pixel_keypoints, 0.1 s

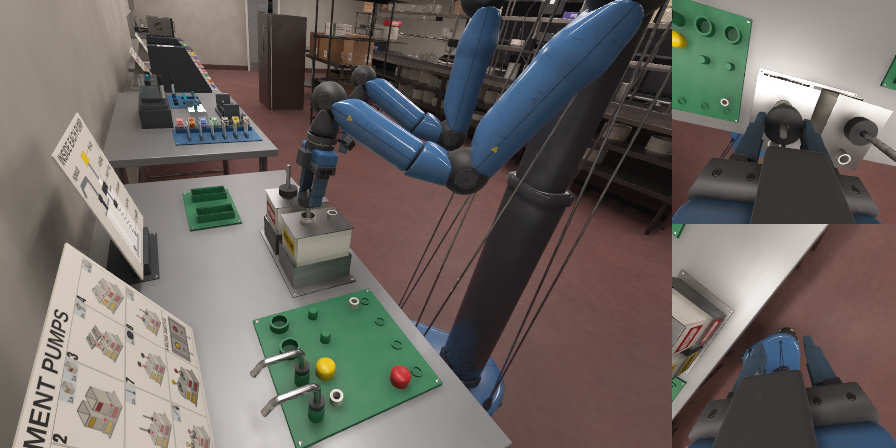R 31 -266 1146, -25 81 54, 21 -50 84, 54. L -62 -66 804, -22 87 44, -49 -49 72, 50. Base. Camera 589, 9 -85 -52

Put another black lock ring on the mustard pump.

R517331500506388500510378500 L483402517467464512479480519 B500500500
